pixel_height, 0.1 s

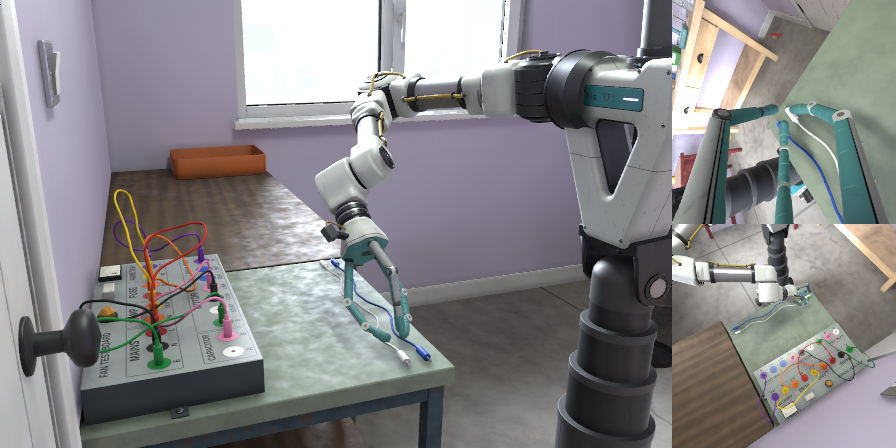R 92 427 840, 29 64 -71, -24 77 60, 21, tips 0 -17 200, 14 9 200, -15 9 200. Base. Camera 474, 0 29 96, 100 1 0

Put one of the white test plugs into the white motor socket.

R397337033500500500499t500500499i501499499m499500500 B500500500
